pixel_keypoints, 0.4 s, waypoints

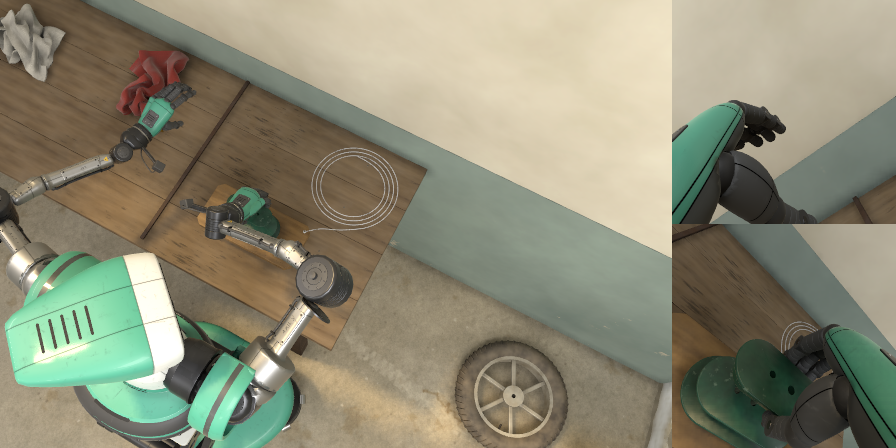R -229 -34 1702, 8 34 94, 42 -87 27, 38, tips 15 20 124, 21 74 125, 4 72 125, -13 77 121, -28 77 109. L -412 -317 1761, 44 -34 83, -41 74 53, 89, tips 15 5 124, 21 -99 125, 4 -98 125, -13 -99 122, -28 -99 105. Base. Camera 1776, 3 -34 -94

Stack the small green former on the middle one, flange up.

R401456501410491503417470499t500511498i500494500m500498499r500500500l501498500 L320339500344352501356299499t500501500i500500500m500500500r500500500l500500500 B500500500
